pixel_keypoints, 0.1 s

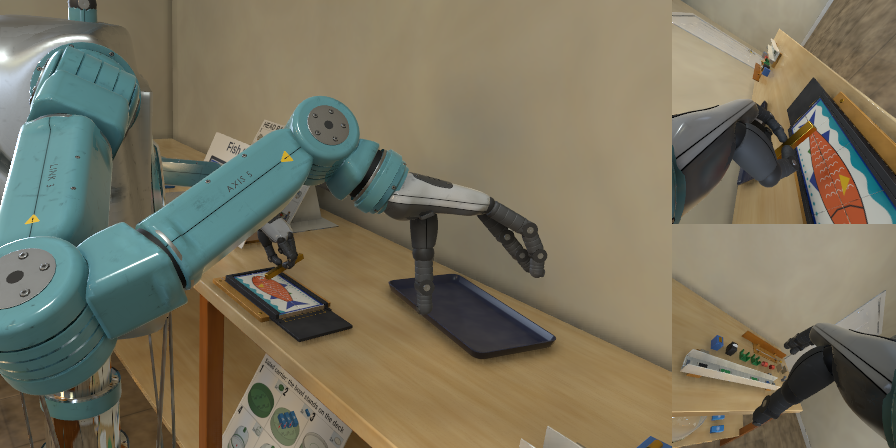R 146 61 647, 35 92 19, 93 -35 -1, 96, tips 15 -12 123, 21 106 124, 4 106 125. L -110 94 1352, 23 90 38, -70 -12 71, 2, tips 19 -34 107, 20 -58 108, 7 -45 63. Base. Camera 572, 7 -95 -29

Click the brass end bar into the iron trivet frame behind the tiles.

R602425500587616500691557500t500500500i500500500 L454498469457579463462581466t501492496i501508495m500500500 B500500500
